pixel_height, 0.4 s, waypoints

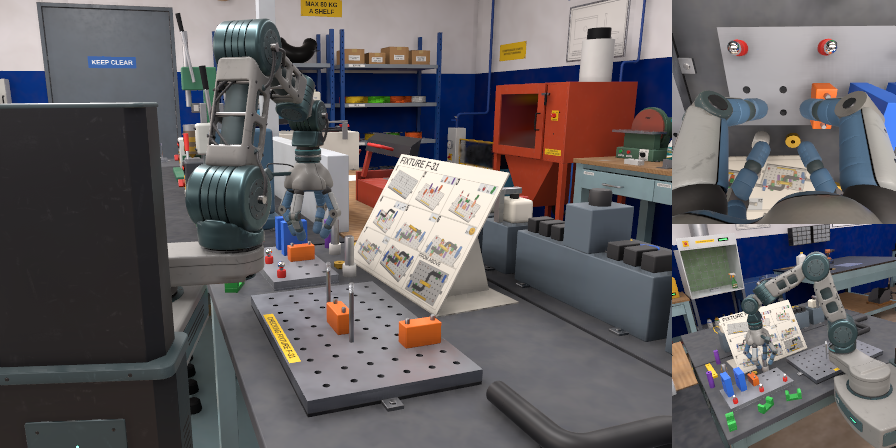R -65 294 1258, 0 100 -1, 42 1 91, 56, tips 0 -37 157, 37 0 157, 0 37 158, -37 0 157. Base. Camera 401, 0 22 98, 100 1 0

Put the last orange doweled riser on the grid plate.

R301231092501500500501t500500500i500500500m500500500r500500501 B500500500
